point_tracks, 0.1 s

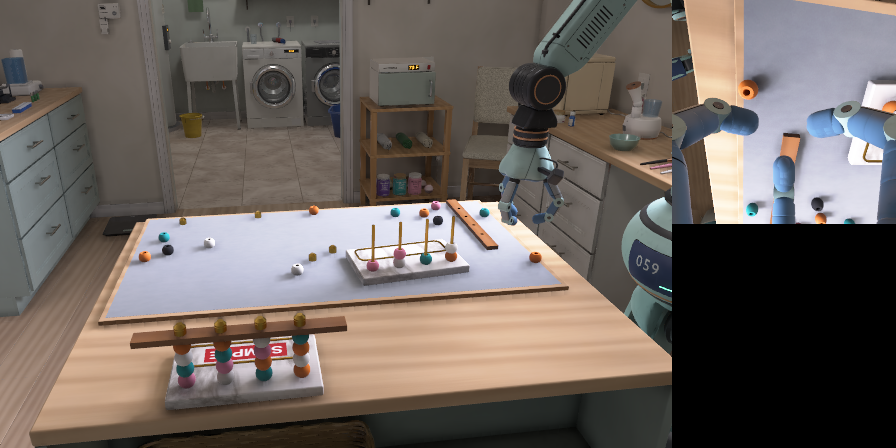R 348 -6 1098, 0 93 38, -96 -10 25, 40, tips 0 -29 133, 23 14 132, -24 14 132. Base. Camera 516, -1 -92 -38
0: (526.5, 158.6, 1.053)
1: (535.3, 221.4, 1.090)
2: (502.4, 218.3, 1.105)
3: (0.000, -0.029, 0.133)
4: (0.023, 0.014, 0.132)
5: (-0.024, 0.014, 0.132)
base: (0.000, 0.000, 0.000)

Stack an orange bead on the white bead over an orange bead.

0: (533.4, 161.8, 1.056)
1: (542.1, 224.2, 1.094)
2: (509.2, 221.2, 1.109)
3: (0.000, -0.028, 0.133)
4: (0.024, 0.014, 0.133)
5: (-0.024, 0.014, 0.133)
